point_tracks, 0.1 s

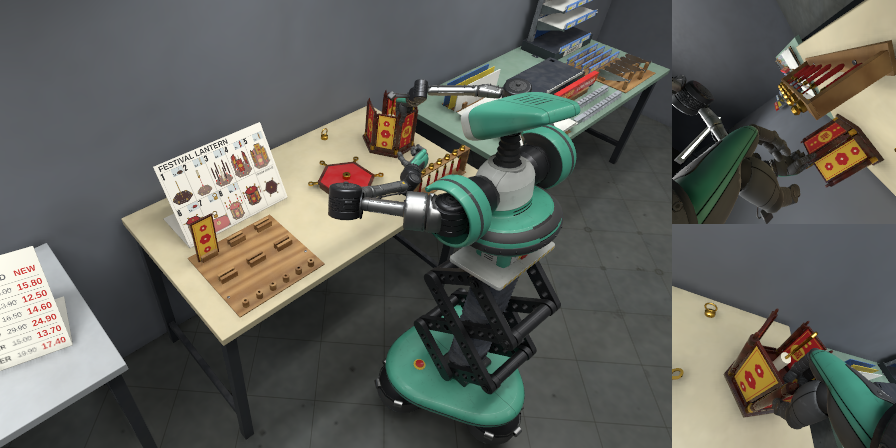R 254 -413 2095, -7 72 70, -22 -69 69, 5, tips 15 33 124, 16 60 125, 7 45 65, -10 42 57, -22 42 52. L 259 -258 1905, -40 -58 71, -92 25 -31, 42, tips 15 -19 125, 24 -75 126, 7 -75 125, -10 -40 66, -21 -39 59. Base. Camera 1323, 3 -72 -69
0: (403.4, 93.2, 2.012)
1: (399.6, 121.5, 2.087)
2: (397.7, 118.1, 2.104)
3: (0.015, 0.033, 0.124)
4: (0.016, 0.060, 0.125)
5: (0.007, 0.045, 0.065)
6: (-0.010, 0.042, 0.057)
7: (-0.022, 0.042, 0.052)
10: (423.5, 168.7, 1.820)
11: (398.9, 153.8, 1.896)
12: (413.7, 150.2, 1.915)
13: (0.015, -0.019, 0.125)
14: (0.024, -0.075, 0.126)
15: (0.007, -0.075, 0.125)
16: (-0.010, -0.040, 0.066)
17: (-0.021, -0.039, 0.059)
base: (0.000, 0.000, 0.000)

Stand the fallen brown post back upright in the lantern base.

0: (403.3, 94.0, 2.014)
1: (399.3, 121.9, 2.091)
2: (397.8, 119.1, 2.105)
3: (0.015, 0.040, 0.122)
4: (0.017, 0.054, 0.123)
6: (-0.010, 0.043, 0.057)
7: (-0.021, 0.042, 0.052)
10: (423.5, 168.7, 1.820)
11: (398.9, 153.8, 1.896)
12: (413.8, 150.2, 1.915)
15: (0.007, -0.076, 0.125)
